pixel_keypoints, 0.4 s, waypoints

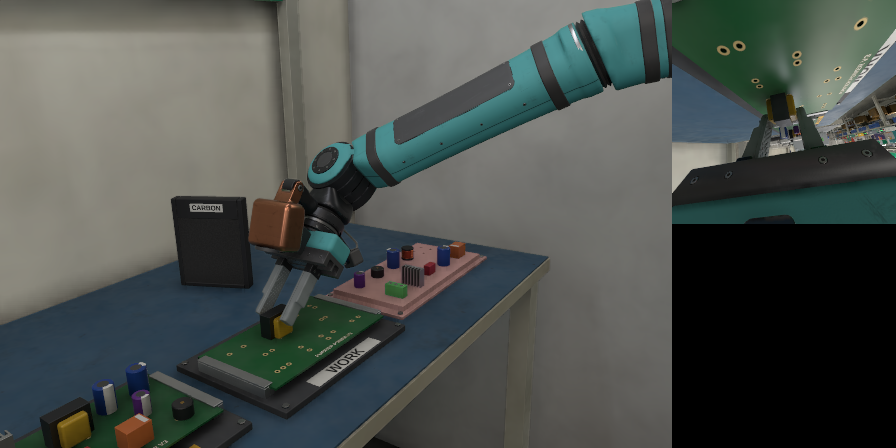R -80 119 804, -40 84 -35, 80 14 -59, 35. Camera 391, -4 -96 -28

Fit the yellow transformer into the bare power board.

R477517500422621506460639495
